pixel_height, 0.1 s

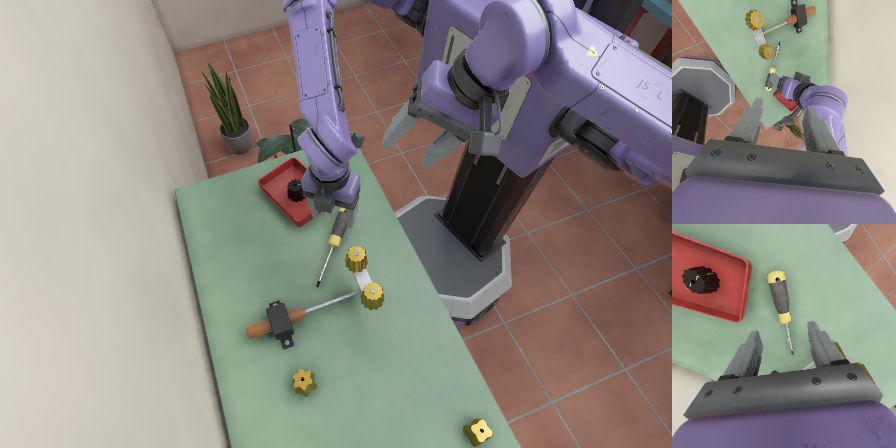R -27 706 443, 1 100 2, 94 0 -35, 64. L 91 456 396, -44 90 7, -88 -44 16, 56. Base. Camera 823, -3 86 51, 100 3 0

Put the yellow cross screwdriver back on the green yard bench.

R332210130500500500500 L410146367 B500500500
